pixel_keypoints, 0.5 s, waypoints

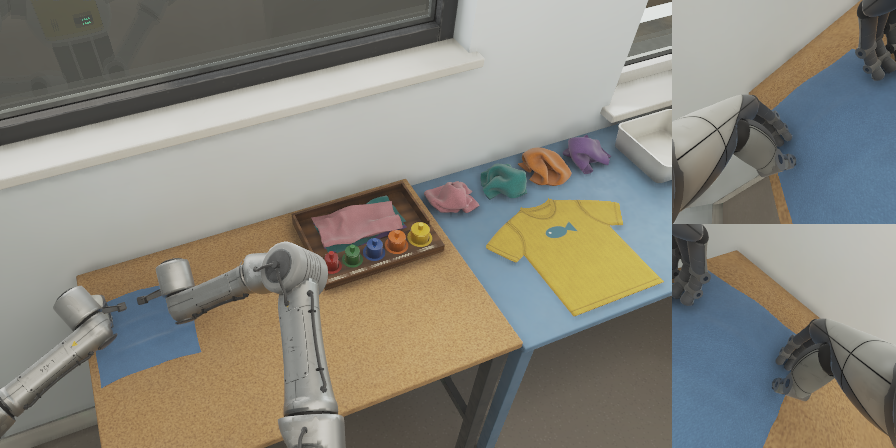R -408 215 1609, 6 75 65, -37 -59 71, 22, tips 15 32 134, 25 70 136, 7 70 135, -11 71 132. L -578 269 1562, 6 76 65, 37 59 -72, 22, tips 15 -32 134, 25 -70 135, 6 -70 135, -12 -71 132. Base. Camera 1338, -2 -68 -73

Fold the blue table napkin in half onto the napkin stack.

R333575502346633500342614503t500500500i500500499m500500500r500501500 L258612502274666505272651501t500500500i500500500m500501499r500500500 B500500500
